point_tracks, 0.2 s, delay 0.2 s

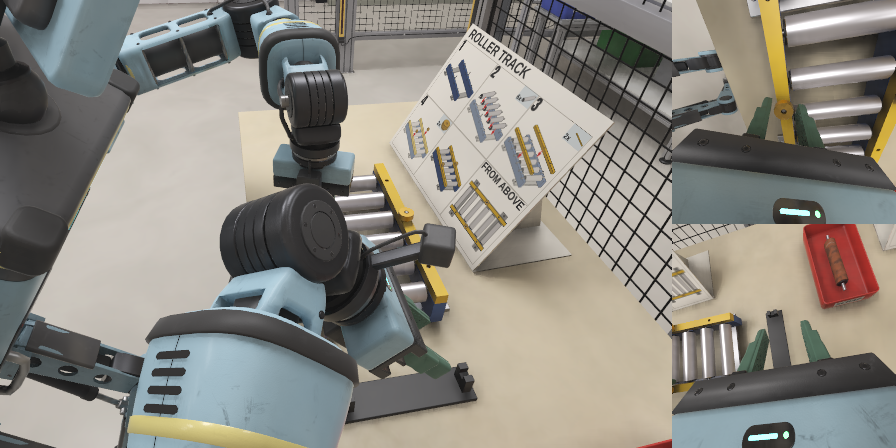R 89 117 467, 61 51 61, 21 64 -74, 46. L -36 -6 746, -5 75 65, 98 14 -10, 34. Base. Camera 564, 4 -76 -65
0: (354.6, 290.1, 0.394)
1: (413.7, 314.9, 0.492)
2: (436.7, 369.9, 0.443)
10: (313.5, 155.2, 0.667)
11: (328.8, 221.8, 0.743)
12: (295.7, 216.9, 0.748)
base: (0.000, 0.000, 0.000)

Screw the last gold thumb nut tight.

0: (354.6, 290.0, 0.394)
1: (413.7, 314.8, 0.491)
2: (436.7, 369.8, 0.443)
10: (313.6, 155.1, 0.667)
11: (329.1, 219.7, 0.747)
12: (295.2, 219.0, 0.744)
